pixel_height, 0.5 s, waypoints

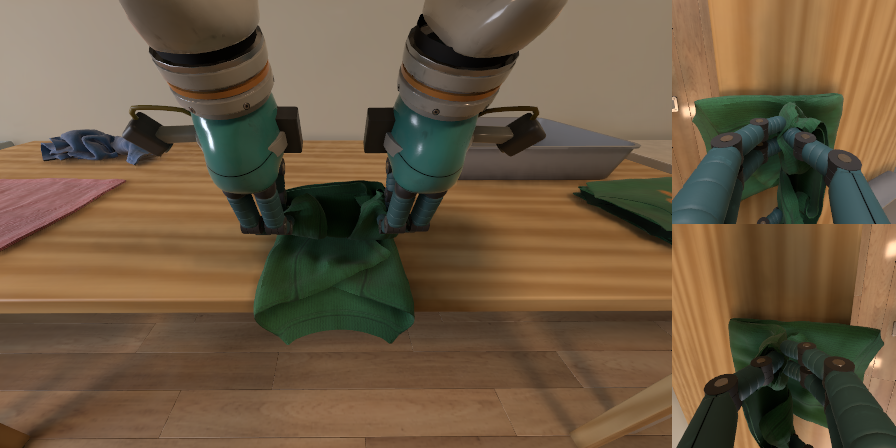R 68 149 239, 0 90 44, 1 44 -90, 0, tips 0 -9 146, 12 4 148, -12 5 147. L -69 148 236, 0 90 43, 0 -43 90, 0, tips 0 8 147, 12 -6 148, -12 -6 147. Base. Head 0 34. Camera 236, 0 57 82, 100 0 0

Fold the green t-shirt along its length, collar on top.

R392243057511500500500t500516492i500487494m500490495 L277244058511500500500t500484492i500514494m500511495 B500500500
